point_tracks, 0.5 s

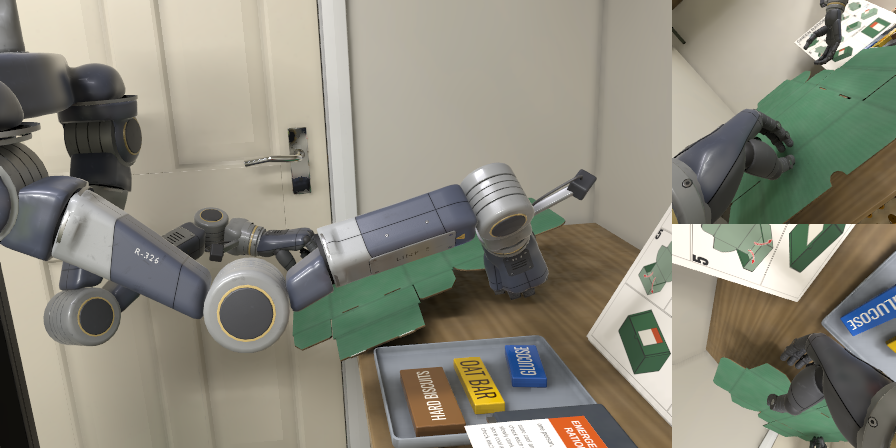R 264 35 931, 11 -17 98, 41 90 11, 57, tips 15 11 125, 21 83 125, 4 83 125, -12 83 122, -27 85 109. L -25 102 1201, 65 75 11, -74 60 30, 10, tips 15 -34 124, 24 -60 126, 6 -59 125, -10 -40 66, -21 -39 60. Base. Camera 1247, -6 -96 -27
0: (531.0, 266.9, 0.814)
1: (505.3, 223.4, 0.927)
2: (525.4, 270.6, 0.936)
3: (0.015, 0.011, 0.125)
4: (0.021, 0.083, 0.125)
5: (0.004, 0.083, 0.125)
6: (-0.012, 0.083, 0.122)
7: (-0.027, 0.085, 0.109)
10: (279.7, 229.4, 1.187)
11: (316.1, 281.5, 1.205)
12: (327.8, 272.3, 1.196)
13: (0.015, -0.034, 0.124)
14: (0.024, -0.060, 0.126)
15: (0.006, -0.059, 0.125)
16: (-0.010, -0.040, 0.066)
17: (-0.021, -0.039, 0.060)
base: (0.000, 0.000, 0.000)

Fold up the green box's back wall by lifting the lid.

0: (524.8, 282.4, 0.840)
1: (503.2, 235.4, 0.951)
2: (520.2, 281.8, 0.963)
3: (0.015, 0.010, 0.125)
4: (0.021, 0.082, 0.126)
7: (-0.027, 0.085, 0.110)
10: (279.9, 229.7, 1.188)
11: (315.7, 282.2, 1.206)
12: (328.6, 272.1, 1.196)
13: (0.015, -0.031, 0.125)
14: (0.023, -0.059, 0.125)
15: (0.006, -0.060, 0.125)
